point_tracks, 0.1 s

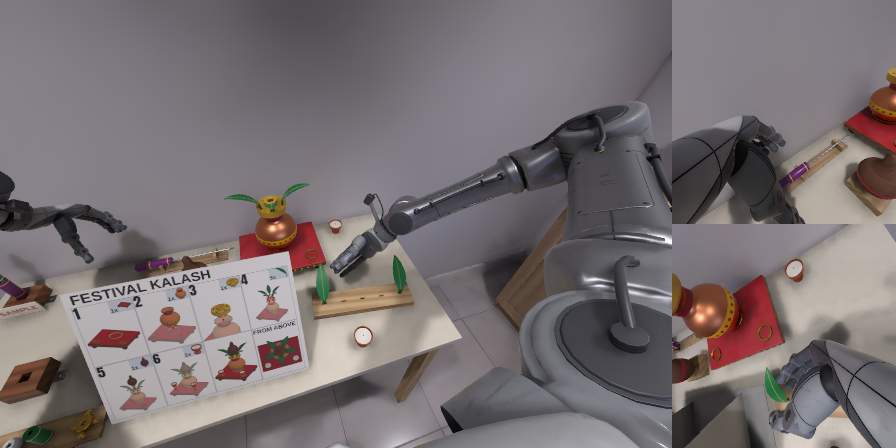R 3 115 699, -75 64 -17, -4 22 98, 38, tips 14 24 134, 25 78 135, 7 78 136, -11 78 131. L -592 43 658, 38 72 58, 6 61 -79, 99, tips 9 7 134, 25 -109 135, 6 -109 135, -12 -110 131. Base. Head -26 42. Camera 1399, 0 -74 -67
0: (368.2, 236.5, 0.720)
1: (336.7, 264.5, 0.671)
2: (335.8, 265.7, 0.727)
3: (0.014, 0.024, 0.134)
4: (0.025, 0.078, 0.135)
5: (0.007, 0.078, 0.136)
6: (-0.011, 0.078, 0.131)
10: (56.6, 204.4, 0.589)
11: (87.9, 256.5, 0.611)
12: (118.1, 225.6, 0.705)
13: (0.009, 0.007, 0.134)
14: (0.025, -0.109, 0.135)
15: (0.006, -0.109, 0.135)
16: (-0.012, -0.110, 0.131)
base: (0.000, 0.000, 0.000)
head: (-0.455, 0.733)

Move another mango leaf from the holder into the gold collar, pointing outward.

0: (368.3, 236.6, 0.720)
1: (336.9, 264.6, 0.672)
2: (336.0, 265.8, 0.728)
5: (0.006, 0.077, 0.136)
10: (56.1, 204.5, 0.588)
11: (87.4, 256.6, 0.610)
12: (117.8, 225.6, 0.705)
head: (-0.453, 0.733)
